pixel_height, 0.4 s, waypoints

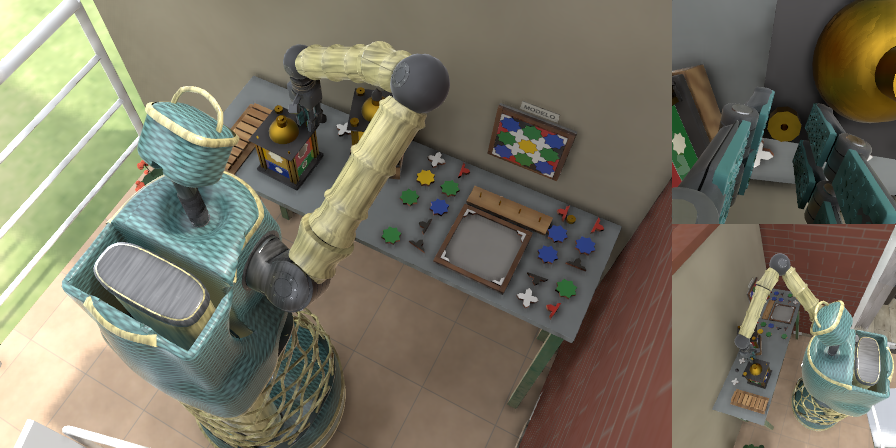R -171 1486 1196, 0 100 0, -78 0 62, 28. Base. Camera 1678, -5 87 49, 100 6 0

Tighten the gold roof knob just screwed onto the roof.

R309120181500456500488
